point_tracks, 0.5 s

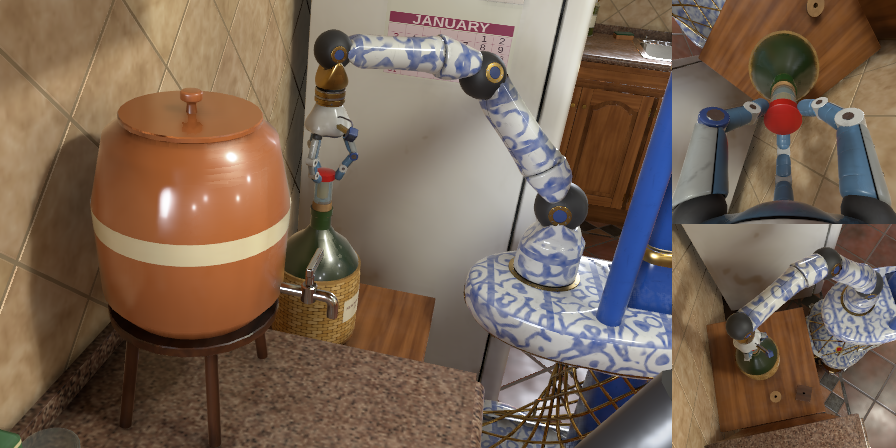R -24 -105 1407, -8 88 47, -100 -7 -4, 39, tips 0 -28 146, 22 13 145, -25 13 146. Base. Camera 959, 8 -88 -47
0: (327.5, 115.7, 1.351)
1: (337.6, 172.6, 1.408)
2: (309.1, 170.6, 1.406)
3: (0.000, -0.028, 0.146)
4: (0.022, 0.013, 0.145)
5: (-0.025, 0.013, 0.146)
base: (0.000, 0.000, 0.000)

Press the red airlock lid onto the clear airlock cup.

0: (327.2, 113.5, 1.349)
1: (334.3, 170.3, 1.406)
2: (312.3, 168.9, 1.404)
3: (0.000, -0.027, 0.146)
4: (0.021, 0.013, 0.146)
5: (-0.024, 0.013, 0.146)
